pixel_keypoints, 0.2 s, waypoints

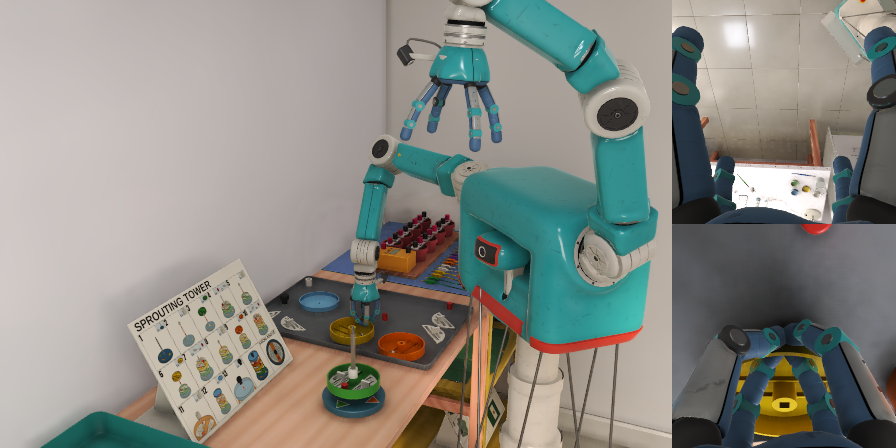R 83 280 2000, 1 95 31, 8 31 -95, 0, tips 0 -6 122, 7 0 123, 0 7 122, -7 0 122. L 171 -132 1028, -8 96 28, -28 -29 91, 126, tips 0 73 123, 73 0 123, 0 -73 123, -73 0 123. Base. Camera 916, -2 -95 -31

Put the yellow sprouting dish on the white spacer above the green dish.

R528584499527638501528644497t500534463i458500438m500458439r542500441 L625241500
